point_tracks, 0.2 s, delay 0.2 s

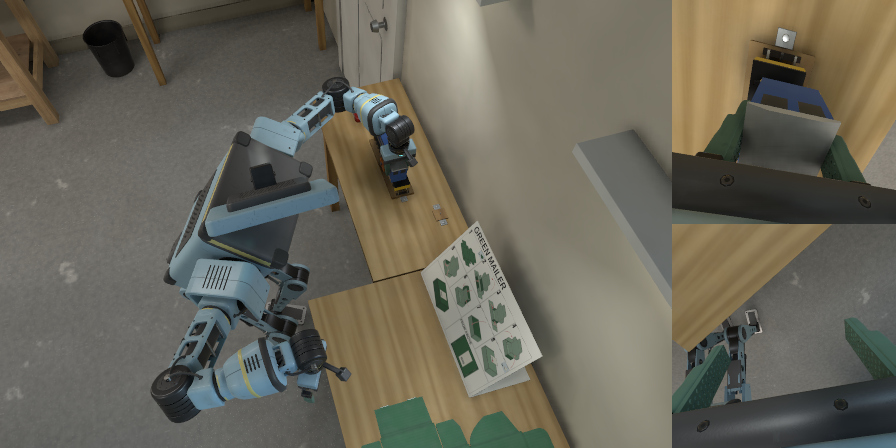R -52 383 1378, 4 51 86, -20 85 -50, 110. L 212 -191 1899, 5 52 85, -96 25 -10, 57. Base. Camera 1645, -4 -51 -86
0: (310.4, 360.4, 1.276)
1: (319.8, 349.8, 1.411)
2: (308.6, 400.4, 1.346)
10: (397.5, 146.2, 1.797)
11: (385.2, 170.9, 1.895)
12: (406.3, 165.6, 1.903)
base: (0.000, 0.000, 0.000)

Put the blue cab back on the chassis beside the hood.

0: (310.4, 360.4, 1.276)
1: (319.7, 349.8, 1.411)
2: (308.6, 400.5, 1.346)
10: (400.3, 145.7, 1.809)
11: (389.0, 170.0, 1.908)
12: (408.4, 165.0, 1.915)
